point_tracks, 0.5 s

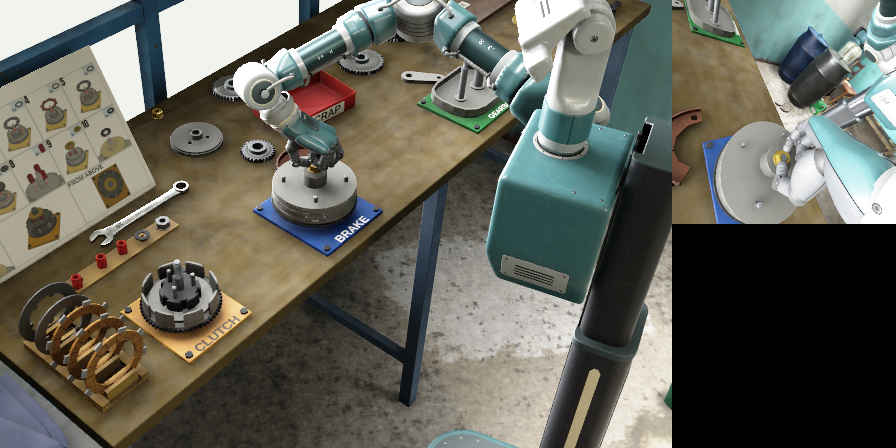R -39 -104 1745, -3 74 67, 100 1 4, 7, tips 17 32 106, 18 61 108, 6 45 63, -10 43 55, -22 42 51. Base. Camera 2044, 3 -74 -67
0: (315.5, 116.2, 1.664)
1: (307.4, 167.8, 1.745)
2: (321.4, 168.0, 1.746)
3: (0.017, 0.032, 0.106)
4: (0.018, 0.061, 0.108)
5: (0.006, 0.045, 0.063)
6: (-0.010, 0.043, 0.055)
7: (-0.022, 0.042, 0.051)
base: (0.000, 0.000, 0.000)

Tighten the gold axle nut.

0: (313.8, 116.5, 1.666)
1: (310.6, 165.3, 1.753)
2: (315.3, 171.3, 1.740)
3: (0.019, 0.042, 0.102)
4: (0.020, 0.049, 0.101)
5: (0.006, 0.044, 0.063)
6: (-0.011, 0.044, 0.055)
7: (-0.021, 0.041, 0.051)
